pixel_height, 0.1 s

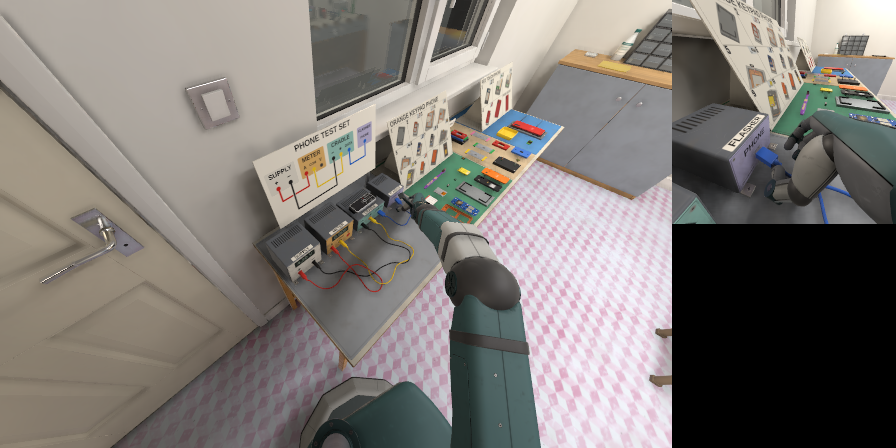R 272 676 630, -41 77 49, 74 -3 67, 17, tips 17 25 107, 17 69 108, 6 43 74. Base. Head 64 52. Camera 696, 0 79 61, 100 0 0

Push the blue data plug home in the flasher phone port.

R401203018501499500501t500500500i500500500m500500500 B500500500
